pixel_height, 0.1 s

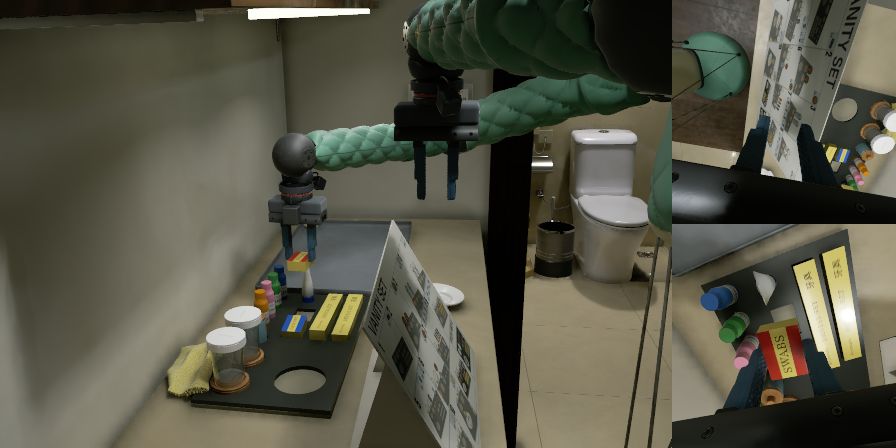R -92 470 1255, 0 100 0, 96 0 -29, 39. L 131 239 873, 0 100 0, -98 1 20, 30. Base. Camera 620, -1 31 95, 100 4 0

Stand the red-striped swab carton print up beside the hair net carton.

R300265128500490500497 L435189381 B500500500
